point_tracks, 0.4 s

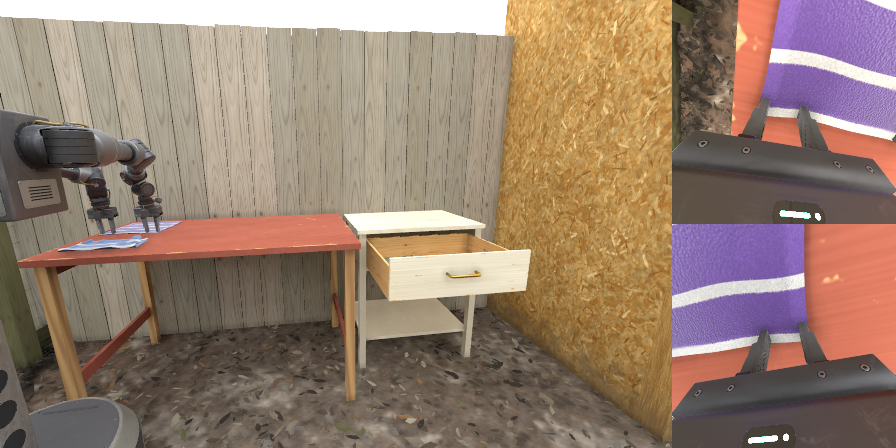R -933 28 1425, 1 95 32, 99 -5 13, 40. L -1143 37 1404, 0 95 31, 99 -5 13, 40. Base. Camera 1128, -2 -98 -21
0: (146.4, 205.8, 1.387)
1: (145.2, 228.9, 1.421)
2: (157.8, 228.3, 1.428)
10: (100.5, 207.3, 1.366)
11: (113.4, 230.2, 1.407)
12: (100.4, 230.7, 1.400)
base: (0.000, 0.000, 0.000)

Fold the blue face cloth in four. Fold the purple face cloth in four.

0: (146.4, 206.4, 1.388)
1: (146.3, 229.4, 1.423)
2: (156.9, 228.9, 1.429)
10: (100.7, 208.1, 1.367)
11: (112.6, 231.0, 1.408)
12: (101.6, 231.5, 1.401)
